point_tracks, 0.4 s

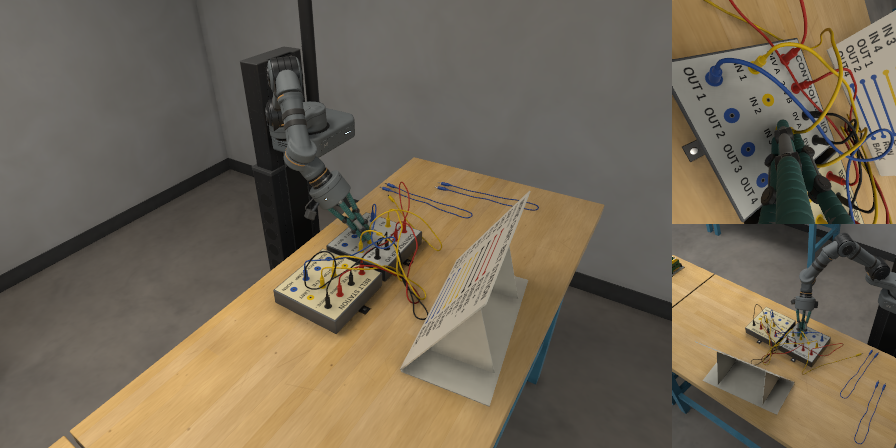R 85 29 1305, 61 72 33, 77 -42 -48, 14. Base. Camera 832, -5 -83 -56
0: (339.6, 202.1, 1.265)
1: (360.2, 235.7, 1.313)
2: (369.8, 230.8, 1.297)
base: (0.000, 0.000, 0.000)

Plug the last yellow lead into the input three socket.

0: (339.4, 201.4, 1.265)
1: (358.6, 235.7, 1.315)
2: (371.0, 229.3, 1.294)
